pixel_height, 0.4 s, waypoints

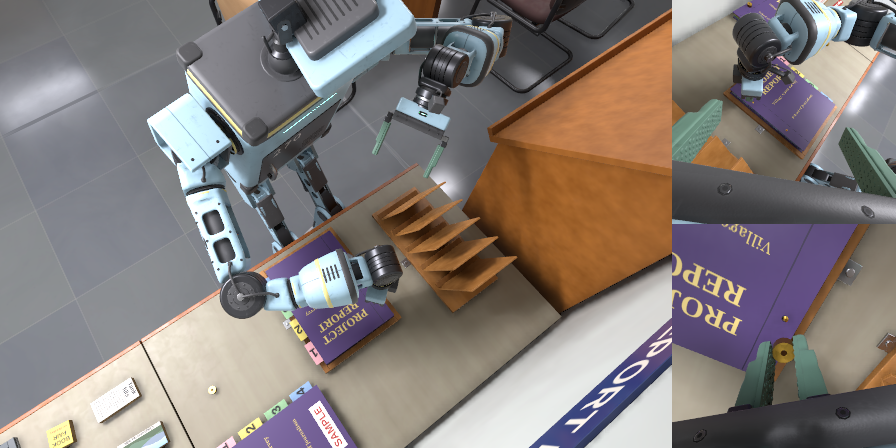R 89 1112 325, 0 100 0, 26 0 97, 19. L 130 795 525, -39 65 -66, -89 -8 45, 110. Base. Camera 1195, -2 90 43, 100 2 0

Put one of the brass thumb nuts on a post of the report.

R372290062500500500481 L401160400 B500500500
